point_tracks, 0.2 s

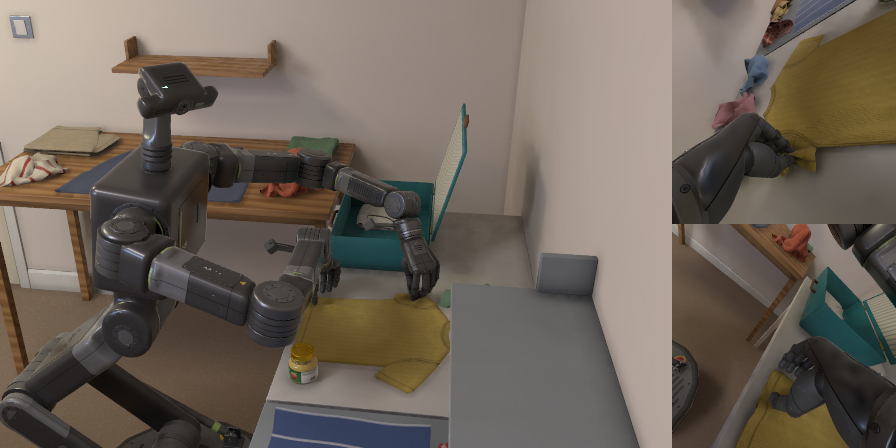R -48 169 1764, 0 90 44, 15 -44 89, 39, tips 15 20 124, 21 75 126, 4 75 125, -13 75 122, -27 77 110. L 192 172 1778, 1 90 43, -38 -40 83, 0, tips 16 -40 125, 22 -54 126, 3 -48 126, -12 -47 122, -27 -49 109. Base. Camera 951, 0 -90 -44
0: (314.8, 249.2, 1.711)
1: (313.4, 298.9, 1.738)
2: (317.5, 286.2, 1.790)
3: (0.015, 0.020, 0.124)
4: (0.021, 0.075, 0.126)
5: (0.004, 0.075, 0.125)
6: (-0.013, 0.075, 0.122)
7: (-0.027, 0.077, 0.110)
10: (415.2, 249.7, 1.726)
11: (411.3, 291.0, 1.786)
12: (415.1, 294.9, 1.770)
13: (0.016, -0.040, 0.125)
14: (0.022, -0.054, 0.126)
15: (0.003, -0.048, 0.126)
16: (-0.012, -0.047, 0.122)
17: (-0.027, -0.049, 0.109)
base: (0.000, 0.000, 0.000)

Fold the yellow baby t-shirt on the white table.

0: (314.8, 249.1, 1.711)
1: (313.3, 298.7, 1.738)
2: (317.4, 286.1, 1.790)
3: (0.015, 0.021, 0.124)
4: (0.021, 0.073, 0.126)
5: (0.004, 0.073, 0.125)
6: (-0.013, 0.074, 0.122)
10: (415.1, 250.7, 1.728)
11: (411.0, 291.8, 1.789)
12: (415.0, 295.8, 1.772)
13: (0.021, -0.082, 0.101)
14: (0.018, -0.029, 0.114)
15: (0.005, -0.036, 0.118)
